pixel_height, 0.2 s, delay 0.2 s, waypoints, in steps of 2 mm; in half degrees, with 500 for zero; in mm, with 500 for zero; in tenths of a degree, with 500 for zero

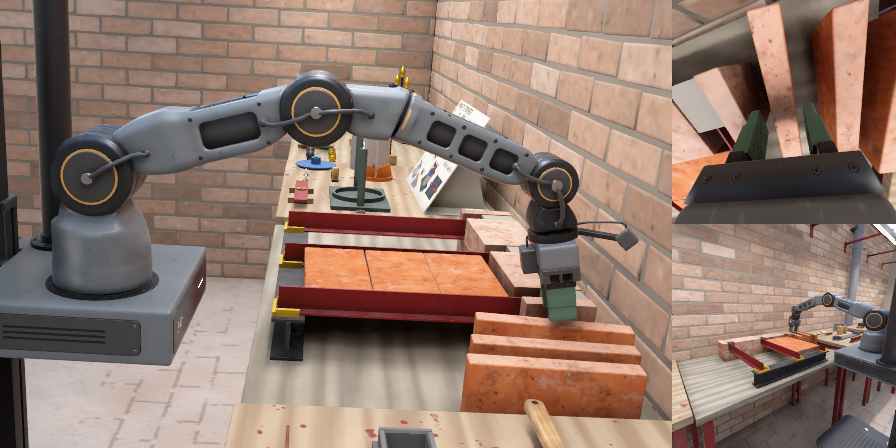R 350 400 1084, 21 98 -2, -10 0 -100, 45. Base. Camera 1298, 2 26 96, 100 -6 0

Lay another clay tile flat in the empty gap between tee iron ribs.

R557313442500500500500 B500500500
